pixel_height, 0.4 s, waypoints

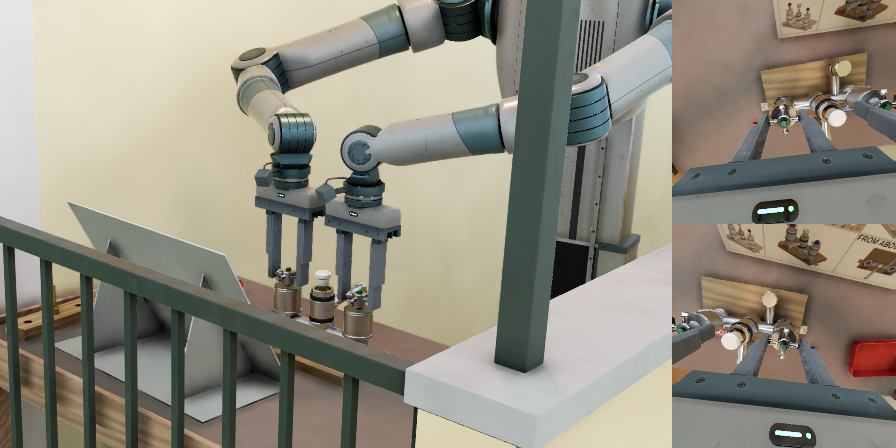R -62 578 1747, 0 100 0, -77 0 64, 56. L 64 578 1639, 0 100 0, -75 0 66, 56. Base. Camera 701, 1 26 96, 100 -4 0

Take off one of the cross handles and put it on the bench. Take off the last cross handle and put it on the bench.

R283242182500500500487 L362262184500500501487 B500500500
